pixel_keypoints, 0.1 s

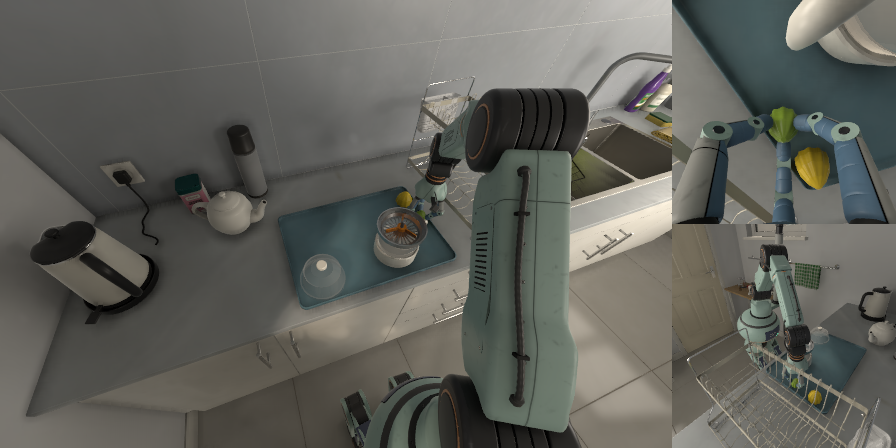R 288 -37 844, -1 64 77, -79 -48 39, 28, tips 0 -23 145, 19 11 145, -19 11 145. Base. Camera 675, 0 -63 -77

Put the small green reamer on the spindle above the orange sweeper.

R597429453591475461581469455t500506497i491495496m509495496 B500500500
